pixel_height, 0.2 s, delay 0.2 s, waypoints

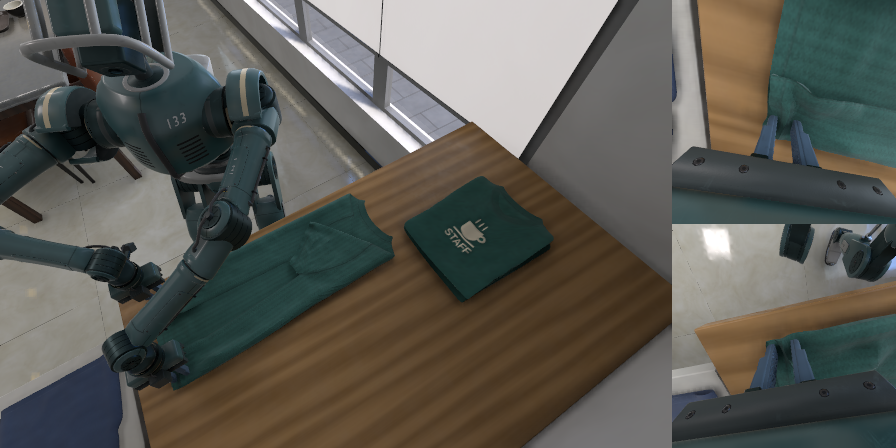R -546 832 281, 0 100 -1, 86 0 52, 20. L -435 832 81, 4 99 -10, 85 2 52, 20. Base. Camera 849, -5 86 51, 100 6 0

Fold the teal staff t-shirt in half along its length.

R159293014501499500490 L181372013501500499490 B500500500
